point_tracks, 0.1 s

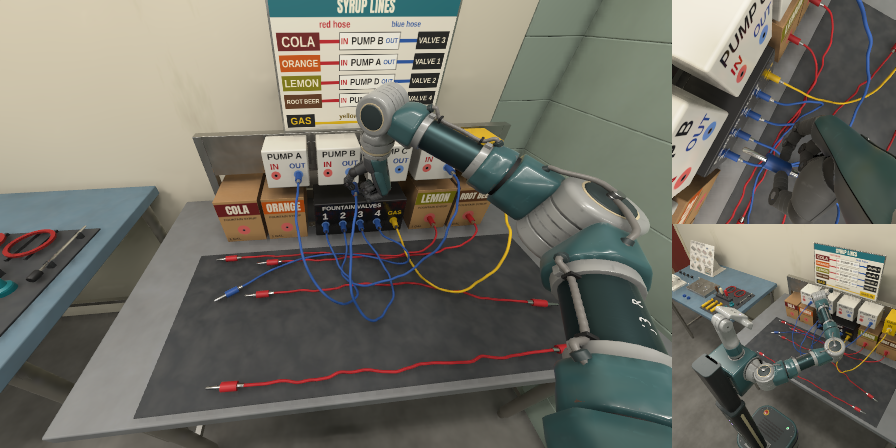R 43 -74 600, -62 46 64, 79 42 46, 5, tips 19 32 107, 22 59 109, 7 45 63, -10 43 55, -23 42 51. Base. Head -6 41. Camera 566, 0 -75 -66
0: (389.5, 162.5, 0.523)
1: (348.6, 190.3, 0.594)
2: (356.2, 195.1, 0.605)
3: (0.019, 0.032, 0.107)
4: (0.022, 0.059, 0.109)
5: (0.007, 0.045, 0.063)
6: (-0.010, 0.043, 0.055)
7: (-0.023, 0.042, 0.051)
base: (0.000, 0.000, 0.000)
head: (-0.104, 0.716)

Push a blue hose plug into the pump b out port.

0: (385.8, 156.5, 0.549)
1: (347.9, 185.4, 0.619)
2: (353.8, 189.3, 0.628)
3: (0.020, 0.044, 0.101)
4: (0.021, 0.047, 0.101)
6: (-0.010, 0.044, 0.056)
7: (-0.022, 0.042, 0.051)
head: (-0.104, 0.717)
